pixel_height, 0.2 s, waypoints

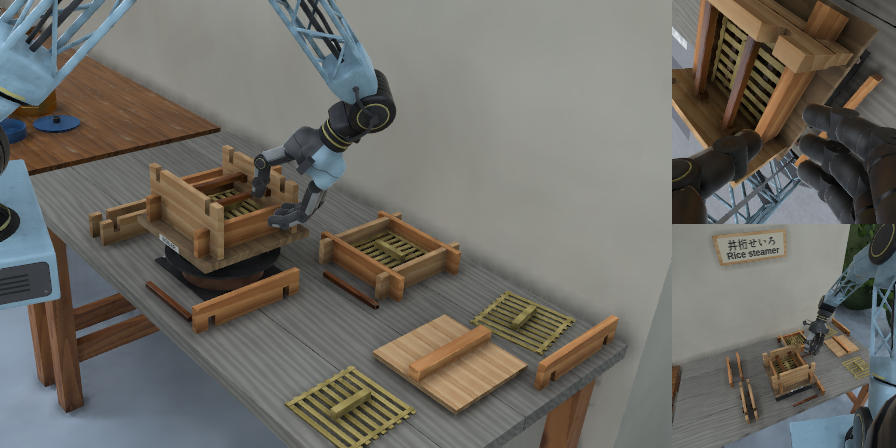R -76 630 1280, -56 80 19, 75 60 -28, 34, tips 0 -33 176, 30 25 178, 0 24 178, -30 25 178. Base. Camera 847, 3 46 89, 100 -6 0

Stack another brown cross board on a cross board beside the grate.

R279231161505532506499t500502500i500499500m500500500r500499500
